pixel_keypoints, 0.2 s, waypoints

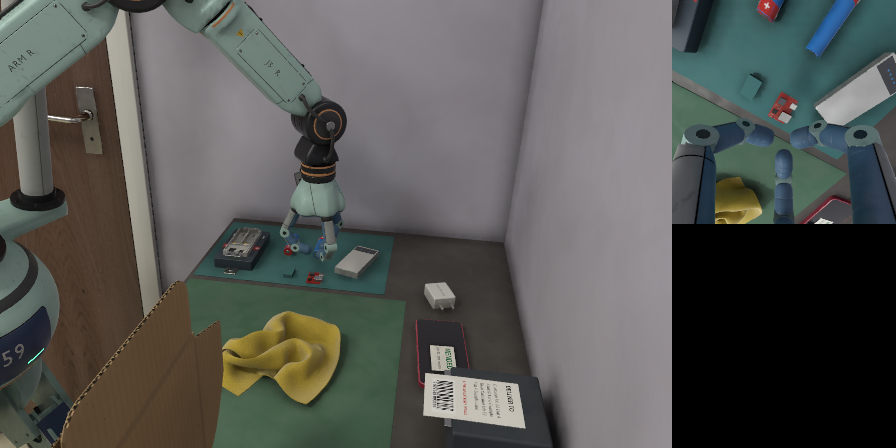R -32 56 1066, -1 90 43, 99 6 -10, 18, tips 0 -20 131, 14 8 131, -14 8 131. Base. Camera 556, 2 -91 -42

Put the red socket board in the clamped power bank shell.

R481471508470560508494561510t500499501i504502502m496502502
